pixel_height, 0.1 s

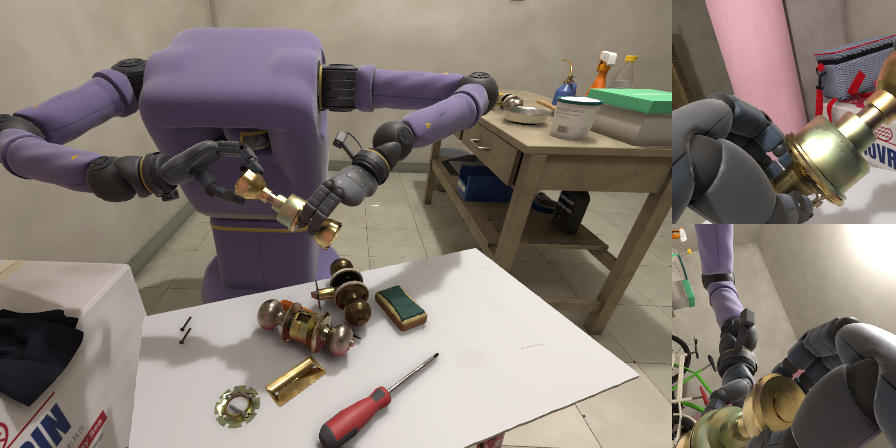R -142 206 505, 87 42 -25, 49 -77 40, 39, tips 17 12 106, 26 66 106, 7 66 106. L -34 259 473, -58 80 -16, 21 34 92, 18, tips 18 -23 105, 26 -57 106, 7 -57 106. Camera 461, 1 48 87, 100 -1 0

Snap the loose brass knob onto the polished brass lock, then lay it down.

R249184251500500500485t505546480i500467485m500481494 L306217207499502502485t501460478i500528484m500516494
